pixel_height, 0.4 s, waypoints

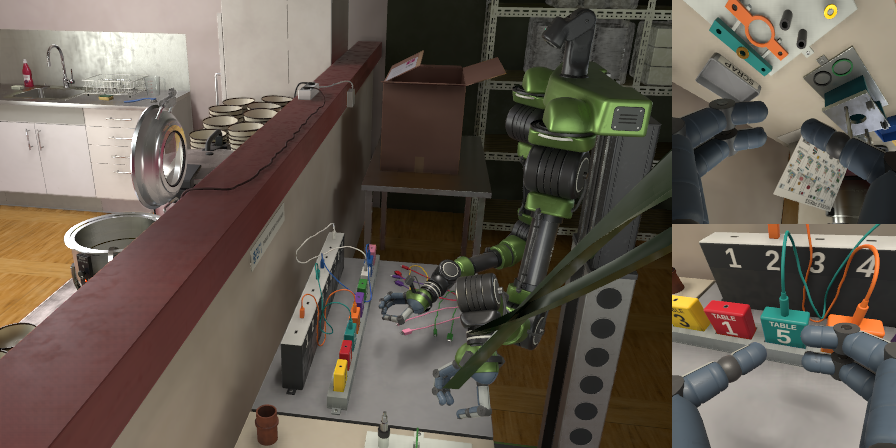R 141 956 1579, -93 36 -9, -11 -4 99, 26, tips 0 -22 130, 12 21 130, -12 21 131. L 231 804 969, -39 91 -14, 52 9 -85, 25, tips 0 22 129, 12 -20 131, -12 -20 131. Base. Camera 1097, 0 39 92, 100 -1 0

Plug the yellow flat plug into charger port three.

R389293149544477493499t500500500i500500500m500501500 L431378253518493511499t500500501i500500500m500500500 B500500500
